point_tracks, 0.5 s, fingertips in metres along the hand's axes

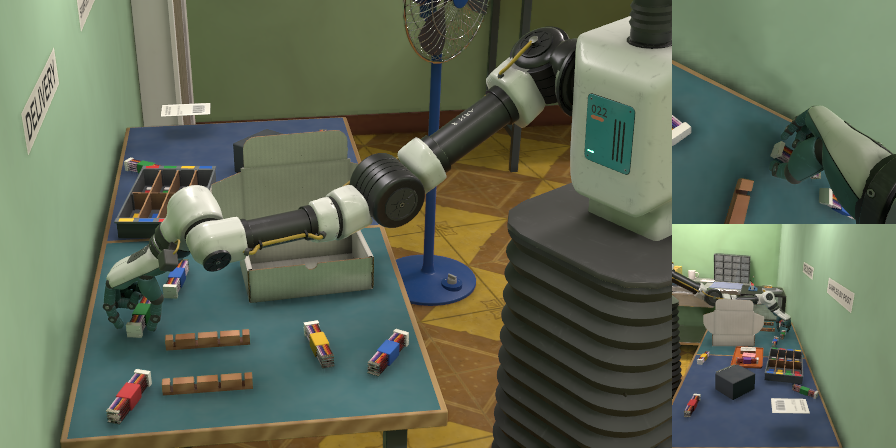R -326 158 1569, -3 89 46, -100 -7 7, 24, tips 15 19 124, 15 72 126, 6 43 74, -10 40 66, -22 39 59. Base. Camera 881, -1 -89 -46
0: (128.0, 256.2, 1.514)
1: (146.3, 322.1, 1.568)
2: (119.8, 320.1, 1.570)
3 thumb: (0.015, 0.019, 0.124)
4 index: (0.015, 0.072, 0.126)
5 middle: (0.006, 0.043, 0.074)
6 ring: (-0.010, 0.040, 0.066)
7 little: (-0.022, 0.039, 0.059)
base: (0.000, 0.000, 0.000)

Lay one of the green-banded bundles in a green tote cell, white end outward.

0: (128.4, 257.9, 1.515)
1: (143.0, 323.4, 1.569)
2: (123.9, 322.0, 1.571)
3 thumb: (0.015, 0.026, 0.124)
4 index: (0.015, 0.061, 0.126)
7 little: (-0.021, 0.039, 0.059)
